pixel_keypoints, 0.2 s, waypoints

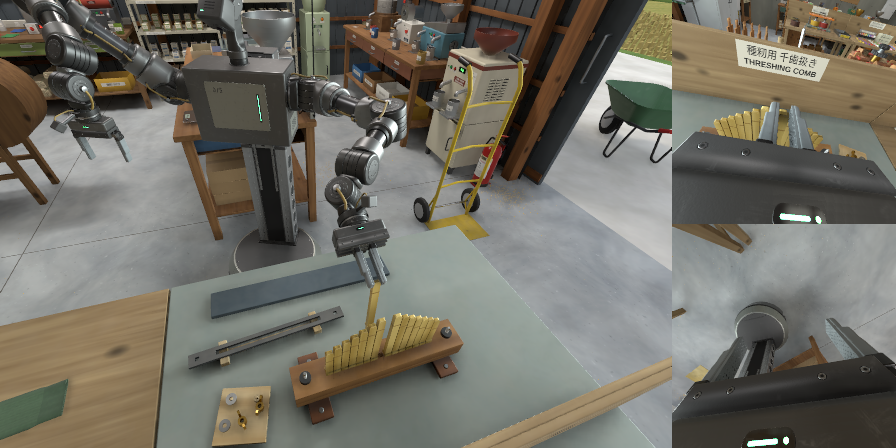R -709 -212 946, -2 74 67, -100 -8 5, 110. L 79 111 602, 29 84 -46, -95 21 -21, 15. Base. Camera 769, 3 -74 -67

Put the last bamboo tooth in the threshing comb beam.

R254342500 L530515465546598461555593457 B500500500
